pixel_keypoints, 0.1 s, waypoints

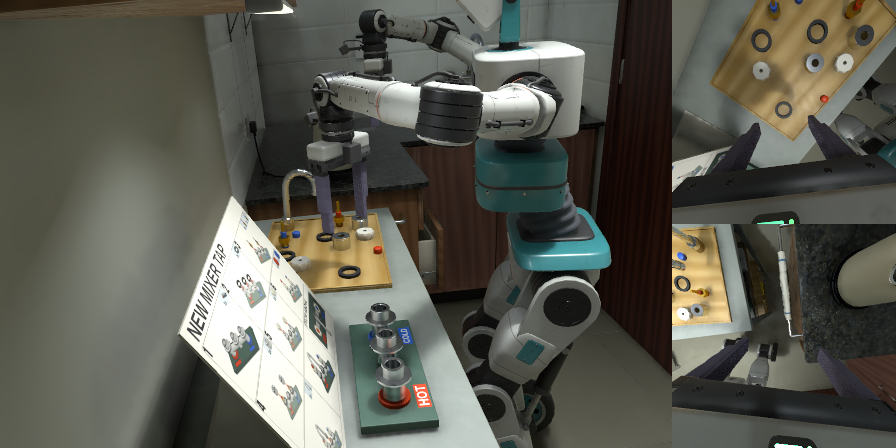R 122 -305 1523, 9 92 37, 20 -38 90, 128. L 19 -11 1076, 9 92 37, 69 -33 64, 88. Base. Camera 1367, -9 -92 -37

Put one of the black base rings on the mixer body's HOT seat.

R539277500 L506453524522524517498545530 B500500500
